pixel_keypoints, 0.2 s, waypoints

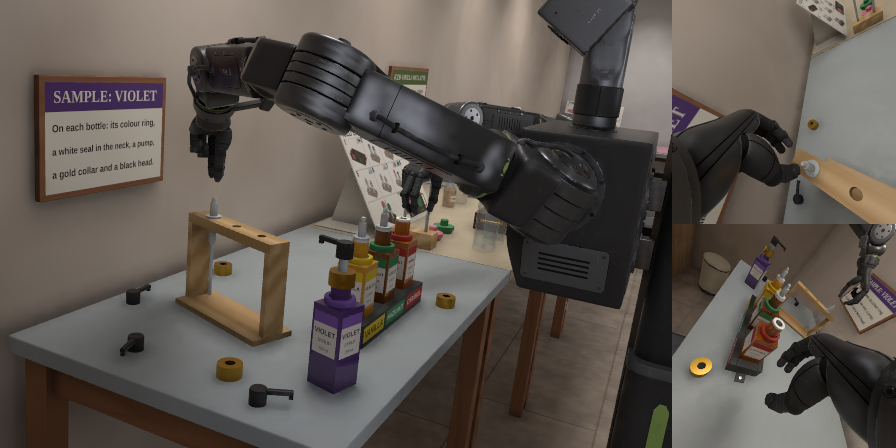R 169 -33 1359, -10 97 24, -77 8 -63, 37, tips 13 15 104, 20 64 105, 5 64 105, -9 34 56, -18 33 50. L -199 -86 1146, -9 97 24, 23 25 -94, 23, tips 13 -22 104, 20 -57 105, 5 -57 105, -8 -34 55, -18 -33 50. Base. Camera 1249, 9 -97 -24

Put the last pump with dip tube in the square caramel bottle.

R591384500594472501573475499t500500500i500501499r500500500l500500500 L382326503380438501377430504t500500500i500499499m500500500r500500500l500500500 B500500500
